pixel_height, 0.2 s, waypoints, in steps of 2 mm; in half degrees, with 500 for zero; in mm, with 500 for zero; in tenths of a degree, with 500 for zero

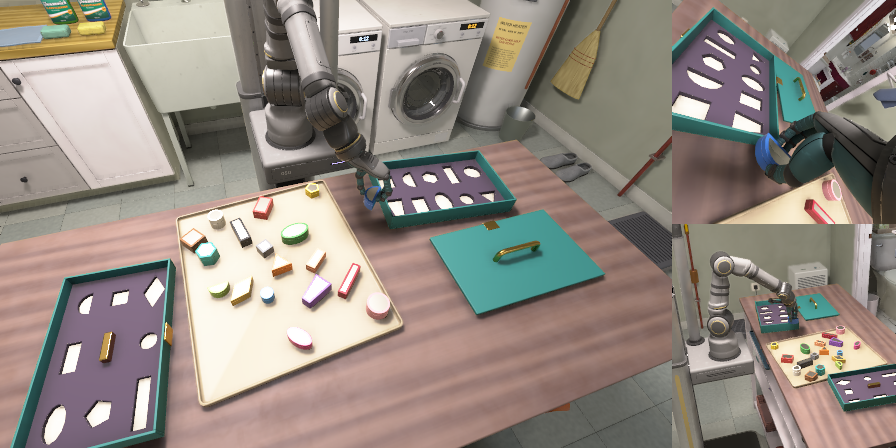R 89 527 539, -1 100 0, 92 1 -38, 24, tips 12 20 104, 20 57 105, 5 57 105. Base. Camera 1478, 1 76 65, 100 -2 0

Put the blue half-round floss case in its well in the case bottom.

R387180472501475499485t502513497i499493498m500494498 B500500500
